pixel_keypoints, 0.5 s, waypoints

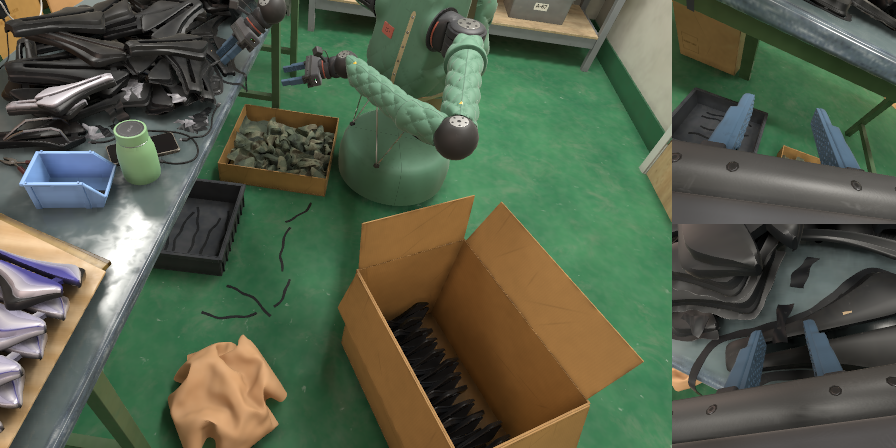R -352 -523 1436, -76 62 21, -40 -70 60, 41. L -169 -502 1561, -98 11 19, 2 -82 57, 60. Camera 1506, 9 -67 -73

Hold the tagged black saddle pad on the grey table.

R426207510400253512397242508 L483268507450265506448287506
